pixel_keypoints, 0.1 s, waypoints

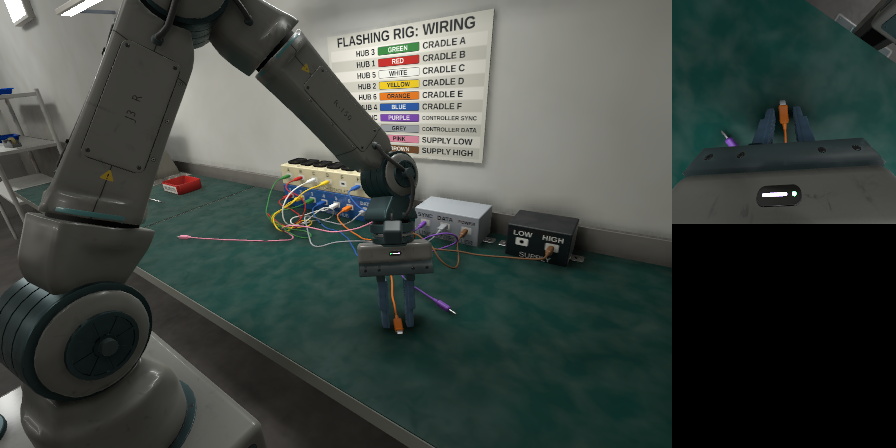R 97 149 556, 7 100 5, -100 7 6, 26. Base. Camera 382, -9 -91 -40

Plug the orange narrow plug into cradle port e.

R555526500575638500546640500 B500500500
